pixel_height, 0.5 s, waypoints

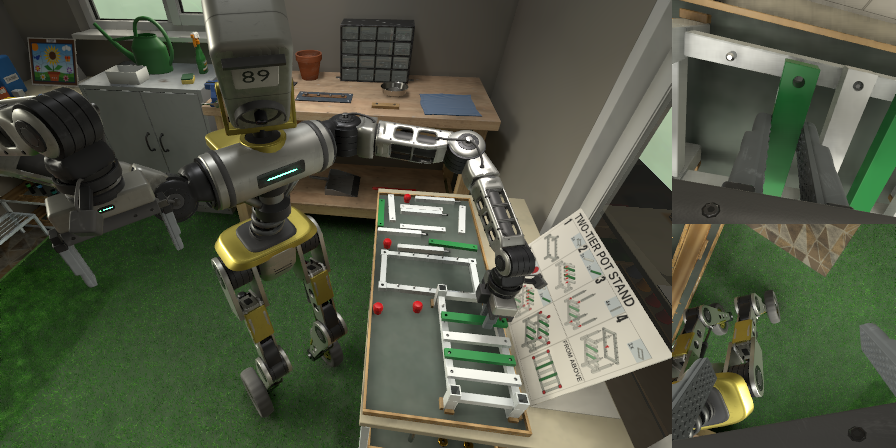R -297 370 354, 0 100 0, -80 0 -60, 110. L 367 748 500, 0 100 0, -14 0 -99, 21. Base. Camera 844, -1 66 76, 100 1 0

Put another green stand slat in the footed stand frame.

R134257474 L486319092500499500479 B500500500
